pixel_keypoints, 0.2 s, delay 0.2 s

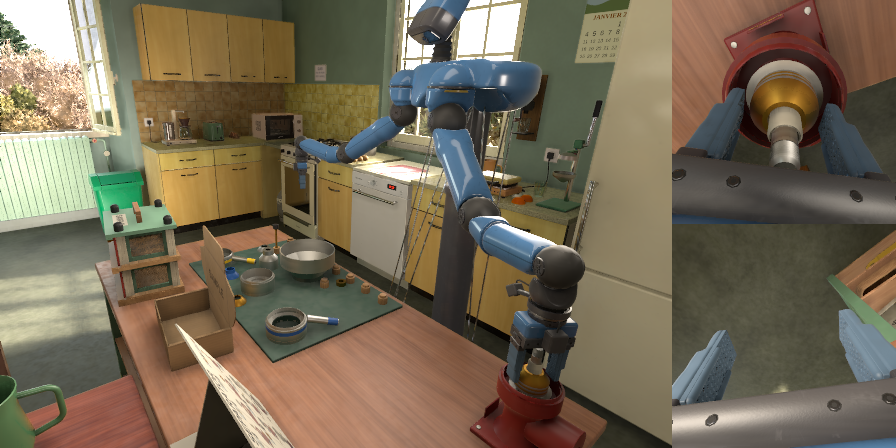R -185 -218 2120, -2 94 34, 15 33 -93, 94. L 377 283 742, -2 94 34, 100 0 8, 68. Base. Camera 1453, 2 -94 -34

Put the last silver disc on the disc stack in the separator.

R465407500 L699611510710691507665692509 B500500500
